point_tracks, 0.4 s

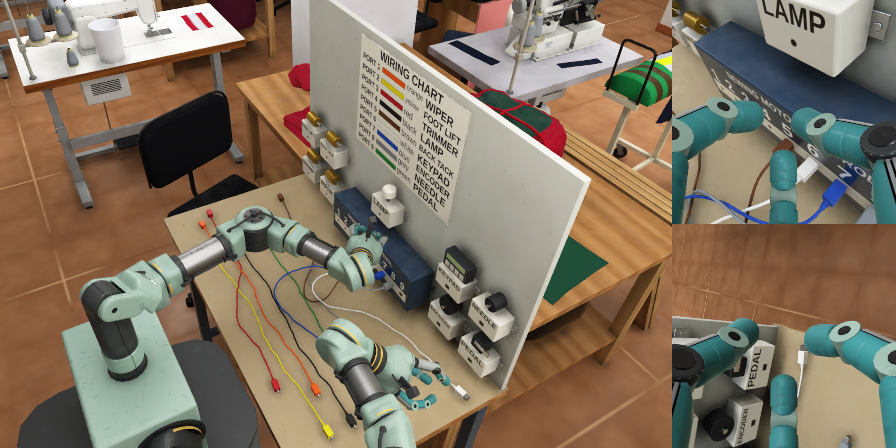R 193 324 1139, 77 44 46, -63 59 50, 33, tips 0 -26 152, 20 11 146, -20 12 146. L 89 33 1533, 18 -33 93, 95 -19 -26, 24, tips 0 14 146, 20 -11 146, -20 -12 146. Base. Camera 1287, 2 -74 -68
0: (387.4, 365.2, 1.084)
1: (440.7, 378.9, 1.126)
2: (421.9, 390.8, 1.152)
3: (0.000, -0.026, 0.152)
4: (0.020, 0.011, 0.146)
5: (-0.020, 0.012, 0.146)
10: (361.8, 252.3, 1.422)
11: (375.8, 233.8, 1.528)
12: (360.2, 236.9, 1.539)
13: (0.000, 0.014, 0.146)
14: (0.020, -0.011, 0.146)
15: (-0.020, -0.012, 0.146)
base: (0.000, 0.000, 0.000)

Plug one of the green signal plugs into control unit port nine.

0: (387.4, 365.1, 1.084)
1: (440.7, 378.7, 1.126)
2: (421.8, 390.6, 1.152)
3: (0.000, -0.027, 0.152)
10: (334.9, 229.4, 1.450)
11: (342.1, 213.0, 1.562)
12: (328.5, 221.2, 1.569)
14: (0.019, -0.011, 0.146)
